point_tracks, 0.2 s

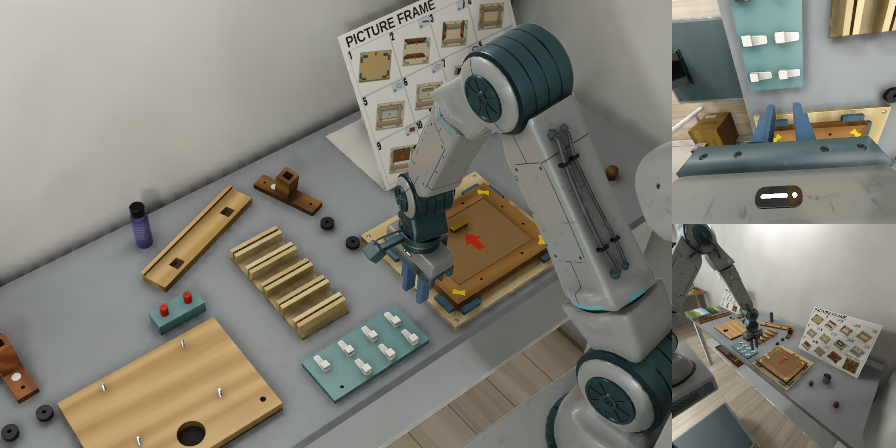R 129 106 1470, 0 68 73, -60 -58 55, 23. Base. Camera 1224, 0 -68 -73
0: (419.3, 238.6, 1.383)
1: (423.2, 296.4, 1.459)
2: (406.1, 280.0, 1.482)
base: (0.000, 0.000, 0.000)

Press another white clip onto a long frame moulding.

0: (401.0, 264.1, 1.356)
1: (405.9, 321.7, 1.432)
2: (388.8, 304.5, 1.455)
